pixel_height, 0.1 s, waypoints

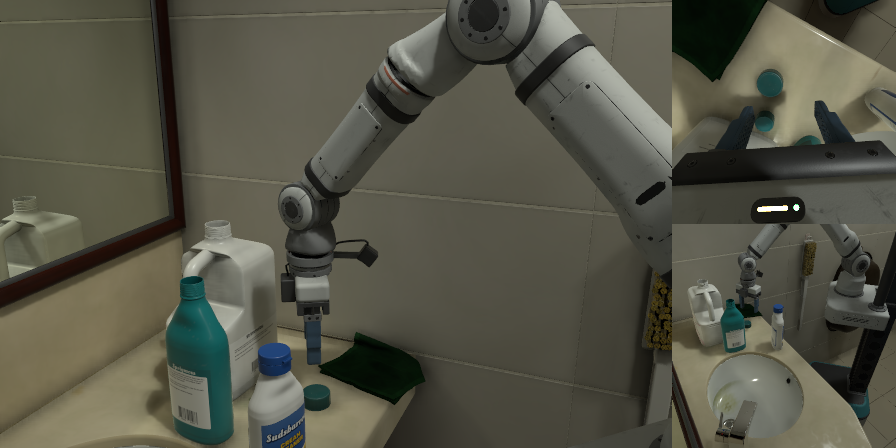R -41 450 860, 0 100 1, 10 1 -100, 70. Camera 572, 0 29 96, 100 1 0

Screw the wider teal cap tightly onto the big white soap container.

R315366069500489500500
